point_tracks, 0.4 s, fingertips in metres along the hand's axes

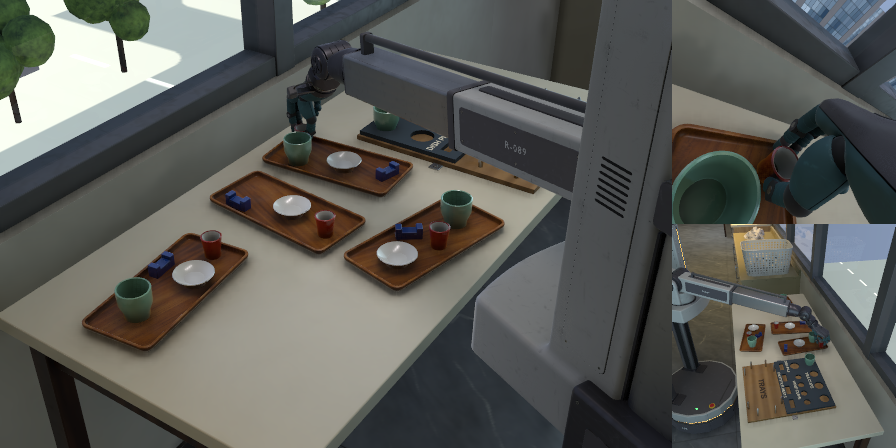R -72 -199 1908, 2 83 56, -51 -47 72, 28, tips 15 25 122, 24 67 123, 6 68 123, -8 29 72, -16 30 62. Base. Camera 1755, -2 -83 -56
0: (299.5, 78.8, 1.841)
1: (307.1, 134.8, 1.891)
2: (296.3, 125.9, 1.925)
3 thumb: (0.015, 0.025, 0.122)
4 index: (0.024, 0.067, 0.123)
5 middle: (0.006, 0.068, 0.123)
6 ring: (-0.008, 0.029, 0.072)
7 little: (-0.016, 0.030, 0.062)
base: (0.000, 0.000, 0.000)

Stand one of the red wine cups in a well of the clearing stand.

0: (299.7, 72.0, 1.833)
1: (305.6, 127.0, 1.888)
2: (298.1, 120.9, 1.912)
3 thumb: (0.016, 0.036, 0.119)
4 index: (0.023, 0.062, 0.122)
5 middle: (0.006, 0.063, 0.121)
6 ring: (-0.008, 0.028, 0.066)
7 little: (-0.016, 0.030, 0.058)
